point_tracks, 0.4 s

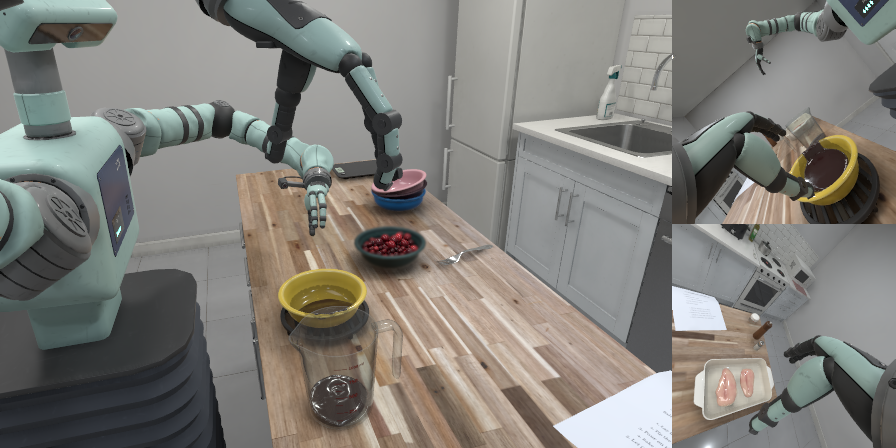R -6 -47 331, 4 91 41, 82 20 -53, 81, tips 13 -10 103, 18 89 104, 3 90 105. L -44 7 975, 1 98 -21, -18 21 96, 73, tips 13 2 104, 18 -82 106, 4 -85 105. Camera 561, -4 -91 -41
0: (317.0, -33.2, 0.282)
1: (273.5, 149.5, 0.358)
2: (388.8, 167.6, 0.304)
3: (0.013, -0.010, 0.103)
4: (0.018, 0.089, 0.104)
5: (0.003, 0.090, 0.105)
10: (314.0, 172.0, 1.001)
11: (311.2, 230.6, 1.020)
12: (317.0, 221.6, 0.931)
13: (0.013, 0.002, 0.104)
14: (0.018, -0.082, 0.106)
15: (0.004, -0.085, 0.105)

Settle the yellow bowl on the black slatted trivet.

10: (299.3, 190.6, 0.993)
11: (305.2, 248.6, 1.013)
12: (310.6, 242.0, 0.930)
13: (0.013, -0.001, 0.105)
14: (0.018, -0.079, 0.105)
15: (0.004, -0.081, 0.105)
